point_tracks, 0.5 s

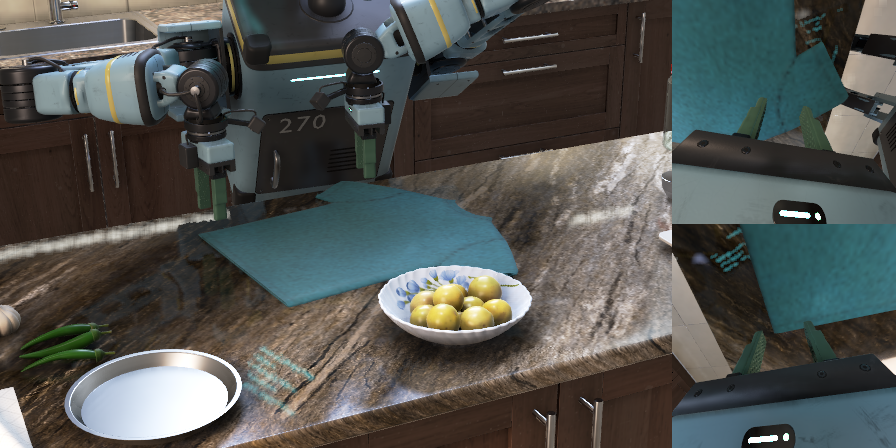R -206 -29 1768, 3 93 37, 50 30 -81, 54. L 53 -103 1898, 4 93 37, -20 -36 91, 47. Base. Camera 1536, -3 -93 -37
0: (205.9, 136.2, 1.724)
1: (202.1, 199.2, 1.798)
2: (220.3, 212.2, 1.738)
10: (362.8, 99.8, 1.853)
11: (360.6, 159.4, 1.929)
12: (369.2, 171.0, 1.867)
base: (0.000, 0.000, 0.000)

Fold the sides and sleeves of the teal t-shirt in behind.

0: (206.4, 144.7, 1.730)
1: (204.2, 208.0, 1.800)
2: (220.2, 219.5, 1.747)
10: (354.1, 107.6, 1.898)
11: (348.7, 166.4, 1.970)
12: (363.1, 176.3, 1.916)
